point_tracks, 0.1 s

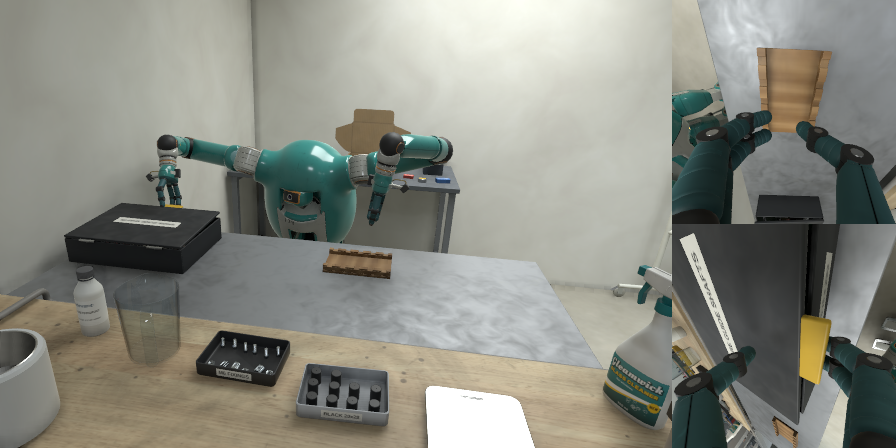R -597 -64 1537, 9 97 -21, 12 19 97, 63, tips 0 -41 145, 12 39 147, -12 40 146. L 114 -19 1345, -21 90 37, -16 35 -92, 26, tips 0 22 145, 12 -21 147, -12 -21 146. Base. Camera 621, 3 -93 -36
0: (167.0, 172.9, 1.562)
1: (161.3, 202.2, 1.497)
2: (172.9, 207.7, 1.578)
3: (0.000, -0.041, 0.145)
4: (0.012, 0.039, 0.147)
5: (-0.012, 0.040, 0.146)
10: (381.2, 180.7, 1.301)
11: (371.1, 219.4, 1.324)
12: (372.3, 214.5, 1.367)
13: (0.000, 0.022, 0.145)
14: (0.012, -0.021, 0.147)
15: (-0.012, -0.021, 0.146)
base: (0.000, 0.000, 0.000)

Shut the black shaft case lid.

0: (167.2, 175.0, 1.566)
1: (161.7, 204.3, 1.501)
2: (173.2, 209.6, 1.581)
3: (0.000, -0.040, 0.145)
5: (-0.012, 0.038, 0.146)
10: (381.2, 180.6, 1.301)
11: (371.1, 219.4, 1.324)
12: (372.4, 214.4, 1.367)
13: (0.000, 0.023, 0.145)
